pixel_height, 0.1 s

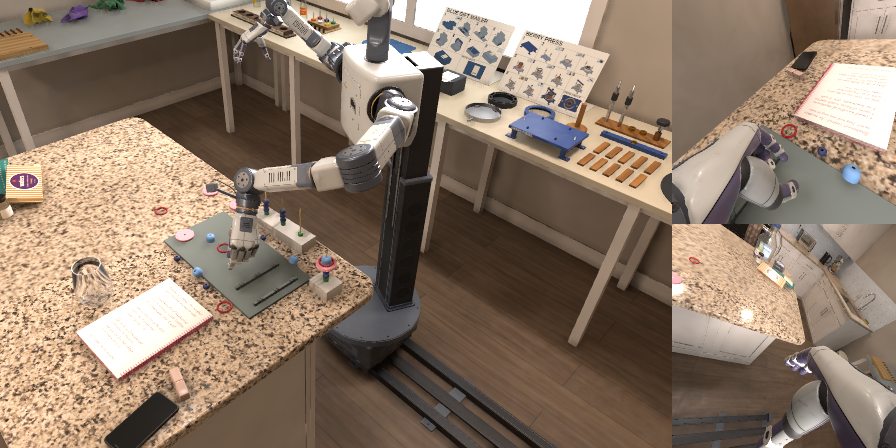R -299 811 2044, 0 100 0, -95 0 -32, 96, tips 15 -12 123, 21 106 124, 4 106 125, -13 107 122, -28 104 102. L -261 1001 1102, -33 94 -1, -21 -6 98, 16, tips 15 -25 124, 15 -69 126, 6 -44 74, -10 -41 66, -22 -39 59. Base. Camera 1072, 2 62 79, 100 -3 0

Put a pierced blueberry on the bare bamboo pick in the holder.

R252059261500500500500 L218266060498481494501t500500500i500500500m500501499r500500499l500500500 B500500500
